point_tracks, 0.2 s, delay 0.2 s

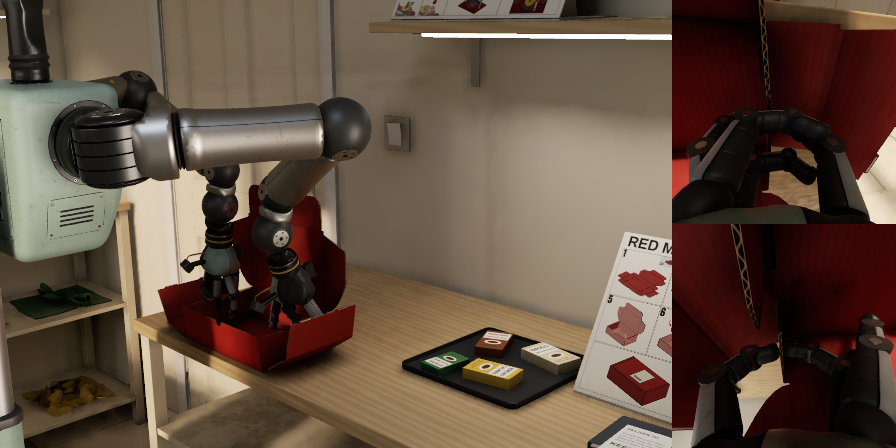R -55 212 1805, 27 84 47, -67 -19 72, 3, tips 0 -14 129, 23 87 141, 0 7 131, -23 85 143. L -260 179 1988, -7 93 35, -65 -31 70, 32, tips 0 -1 135, 23 22 98, 0 -51 146, -23 22 94. Base. Camera 685, -3 -97 -24
0: (289.5, 280.8, 1.749)
1: (311.2, 331.0, 1.797)
2: (303.8, 327.9, 1.813)
3: (0.000, -0.014, 0.129)
4: (0.023, 0.087, 0.141)
5: (0.000, 0.007, 0.131)
6: (-0.023, 0.085, 0.143)
10: (217.8, 254.1, 1.946)
11: (209.9, 300.2, 2.007)
12: (223.1, 309.1, 1.970)
13: (0.000, -0.001, 0.135)
14: (0.023, 0.022, 0.098)
15: (0.000, -0.051, 0.146)
16: (-0.023, 0.022, 0.094)
base: (0.000, 0.000, 0.000)

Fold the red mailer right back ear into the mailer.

0: (278.5, 257.2, 1.736)
1: (306.2, 310.7, 1.773)
2: (287.8, 303.5, 1.813)
3: (0.000, -0.031, 0.129)
4: (0.023, 0.100, 0.131)
5: (0.000, 0.025, 0.131)
6: (-0.023, 0.097, 0.134)
10: (217.0, 256.0, 1.945)
11: (208.8, 302.0, 2.006)
12: (221.8, 310.9, 1.970)
14: (0.023, 0.018, 0.103)
15: (0.000, -0.050, 0.146)
16: (-0.023, 0.020, 0.102)
